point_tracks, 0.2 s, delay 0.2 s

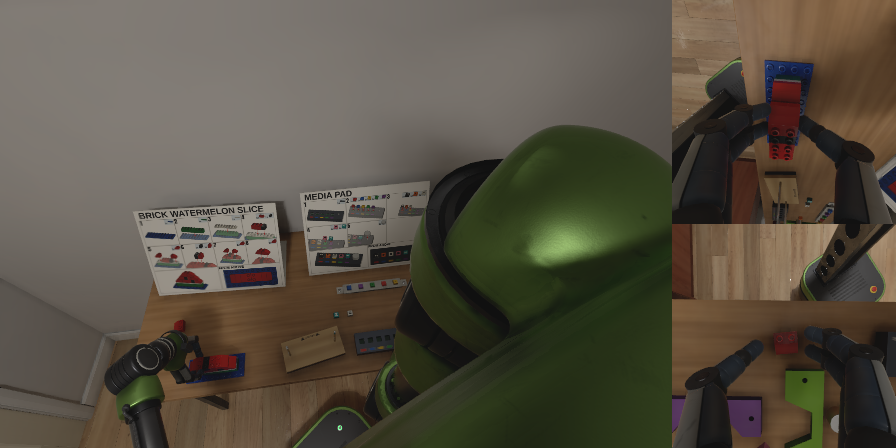R 373 314 899, 6 87 49, -97 16 -17, 44, tips 0 -31 145, 12 30 146, -12 30 147. L -377 380 824, 16 63 76, -10 -76 65, 26, tips 0 22 144, 12 -22 146, -12 -21 146. Base. Camera 1815, 0 -61 -79
0: (466.9, 298.7, 0.840)
1: (470.4, 326.7, 0.904)
2: (450.8, 331.4, 0.894)
3: (0.000, -0.031, 0.145)
4: (0.012, 0.030, 0.146)
5: (-0.012, 0.030, 0.147)
10: (171.4, 348.7, 0.733)
11: (198.1, 353.9, 0.839)
12: (194.7, 371.7, 0.809)
13: (0.000, 0.022, 0.144)
14: (0.012, -0.022, 0.146)
15: (-0.012, -0.021, 0.146)
base: (0.000, 0.000, 0.000)

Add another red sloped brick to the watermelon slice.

0: (466.9, 298.7, 0.840)
1: (470.5, 326.7, 0.904)
2: (450.8, 331.4, 0.894)
3: (0.000, -0.032, 0.145)
4: (0.012, 0.029, 0.146)
10: (173.9, 350.7, 0.743)
11: (199.5, 358.5, 0.844)
12: (197.3, 370.2, 0.824)
13: (0.000, 0.003, 0.137)
14: (0.012, -0.005, 0.140)
15: (-0.012, -0.004, 0.140)
